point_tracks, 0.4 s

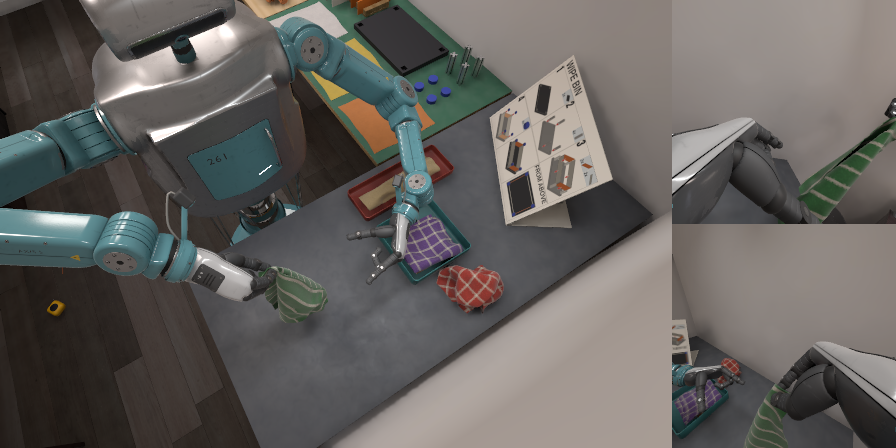R -120 82 639, 46 0 89, 69 64 -35, 0, tips 15 40 123, 17 54 124, 7 45 63. L 58 79 827, -91 42 4, -37 -83 42, 70, tips 15 12 123, 15 -101 125, 6 -43 75. Base. Camera 1781, -5 -44 -90
0: (215.1, 279.2, 0.533)
1: (263.0, 265.9, 0.643)
2: (270.1, 273.7, 0.636)
3: (0.015, 0.040, 0.123)
4: (0.017, 0.054, 0.124)
5: (0.007, 0.045, 0.063)
10: (409.1, 235.5, 0.823)
11: (352.9, 241.0, 0.846)
12: (368.8, 275.5, 0.808)
13: (0.015, 0.012, 0.123)
14: (0.015, -0.101, 0.125)
15: (0.006, -0.043, 0.075)
base: (0.000, 0.000, 0.000)

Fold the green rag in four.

0: (214.8, 279.5, 0.533)
1: (262.8, 266.0, 0.643)
2: (269.9, 273.8, 0.636)
3: (0.018, 0.062, 0.113)
4: (0.020, 0.033, 0.114)
13: (0.016, 0.013, 0.123)
14: (0.015, -0.106, 0.123)
15: (0.006, -0.044, 0.074)
